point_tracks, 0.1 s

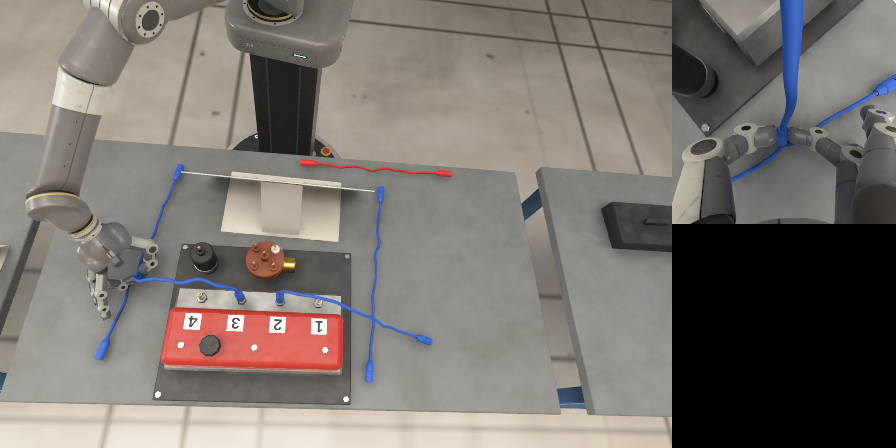R -478 128 1010, 26 64 72, -71 63 -30, 11, tips 0 -20 158, 30 105 171, 0 15 160, -30 105 172. Base. Camera 1055, 11 -42 -90
0: (105.7, 246.3, 0.923)
1: (143.8, 271.5, 1.014)
2: (132.8, 280.2, 1.005)
3: (0.000, -0.020, 0.158)
4: (0.030, 0.105, 0.171)
5: (0.000, 0.015, 0.160)
6: (-0.030, 0.105, 0.172)
base: (0.000, 0.000, 0.000)

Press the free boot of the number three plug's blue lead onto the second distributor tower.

0: (104.0, 240.4, 0.895)
1: (140.5, 269.4, 0.984)
2: (133.1, 274.9, 0.977)
3: (0.000, -0.002, 0.147)
4: (0.030, 0.098, 0.175)
5: (0.000, -0.015, 0.140)
6: (-0.030, 0.100, 0.174)
